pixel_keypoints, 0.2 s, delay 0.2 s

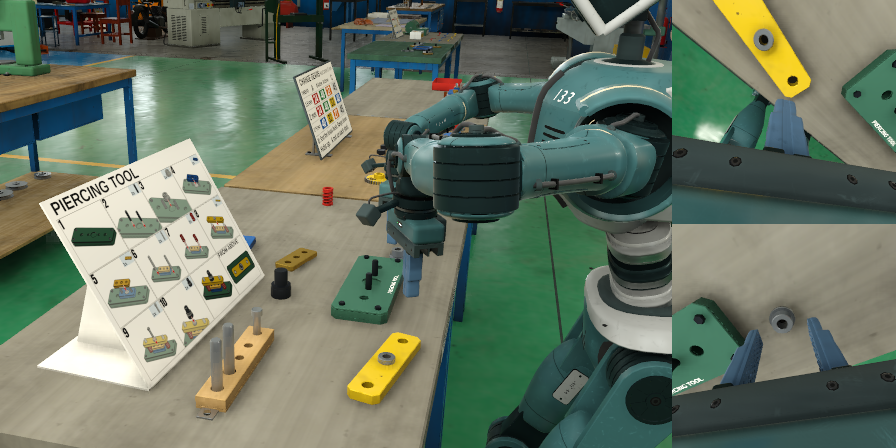R 131 20 1491, -1 94 34, 47 -30 83, 50. L 116 99 1090, -2 94 33, -28 -32 90, 0. Base. Camera 574, 3 -94 -34

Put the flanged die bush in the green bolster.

R563452505555540509565527501 L578484500 B500500500
